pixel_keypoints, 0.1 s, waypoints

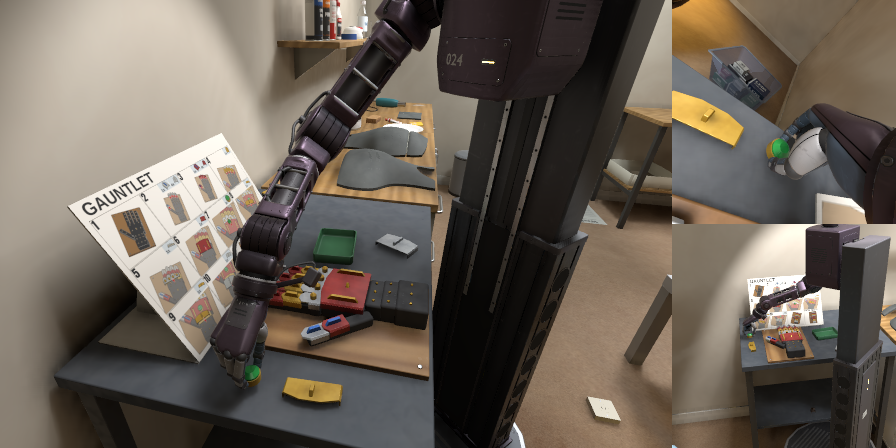R -127 221 534, -1 88 47, -34 44 -83, 13, tips 13 21 104, 13 57 105, 5 37 57, -8 34 52, -18 33 46. Base. Camera 478, 2 -88 -47

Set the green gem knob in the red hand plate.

R418559456428656452424670469t501513497i501489497m500500497r500500498l500501498
